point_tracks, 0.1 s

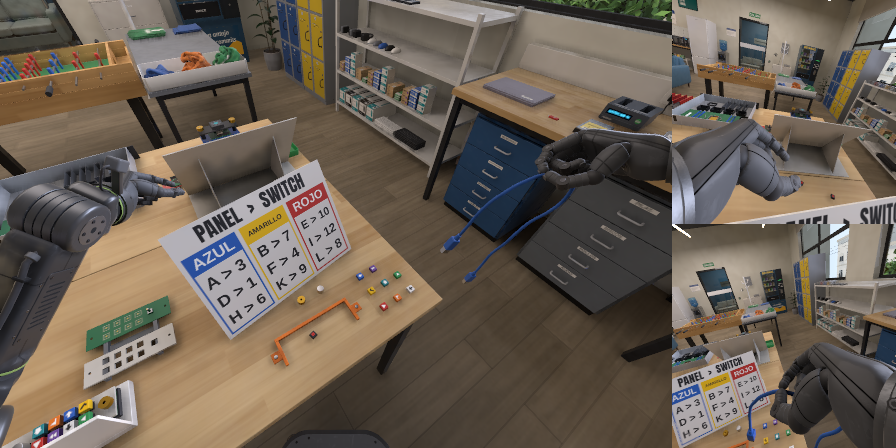R 281 -66 367, -77 43 47, -1 -75 67, 0, tips 15 30 90, 16 43 92, 6 37 56, -8 35 50, -18 34 45. L -319 -71 521, 51 -4 86, 76 48 -43, 12, tips 13 -22 104, 13 -57 105, 6 -37 62, -8 -34 55, -18 -33 50. Base. Head 0 48. Camera 690, 0 -67 -75
0: (654.4, 121.7, 0.310)
1: (542.0, 179.5, 0.360)
2: (534.5, 170.5, 0.373)
3: (0.015, 0.030, 0.090)
4: (0.016, 0.043, 0.092)
5: (0.006, 0.037, 0.056)
6: (-0.008, 0.035, 0.050)
7: (-0.018, 0.034, 0.045)
10: (93.4, 180.7, 0.417)
11: (176.5, 190.2, 0.514)
12: (168.4, 183.4, 0.528)
13: (0.013, -0.022, 0.104)
14: (0.013, -0.057, 0.105)
15: (0.006, -0.037, 0.062)
16: (-0.008, -0.034, 0.055)
17: (-0.018, -0.033, 0.050)
base: (0.000, 0.000, 0.000)
head: (-0.001, 0.839)

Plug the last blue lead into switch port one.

0: (655.2, 121.7, 0.310)
1: (542.8, 179.6, 0.360)
2: (535.2, 170.5, 0.373)
3: (0.015, 0.034, 0.089)
4: (0.017, 0.039, 0.089)
6: (-0.008, 0.035, 0.049)
7: (-0.017, 0.034, 0.045)
10: (93.8, 180.6, 0.417)
11: (176.9, 190.1, 0.514)
12: (168.7, 183.3, 0.527)
base: (-0.004, 0.007, 0.003)
